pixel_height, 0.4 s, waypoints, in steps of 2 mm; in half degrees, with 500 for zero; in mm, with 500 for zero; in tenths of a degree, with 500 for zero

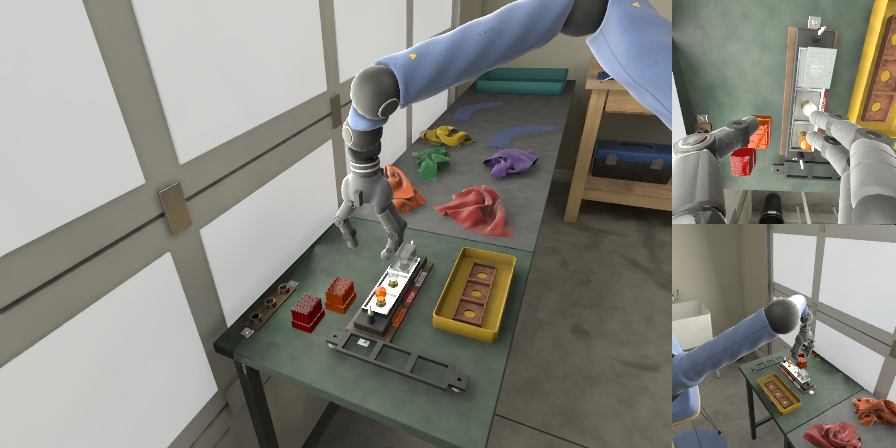R 33 526 787, 1 100 0, 88 -1 -47, 64, tips 0 -44 177, 15 42 178, -15 42 178. Base. Camera 1465, -4 51 86, 100 9 0

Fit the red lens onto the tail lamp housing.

R311279454500500501501t500500500i500501500m500501500 B500500500
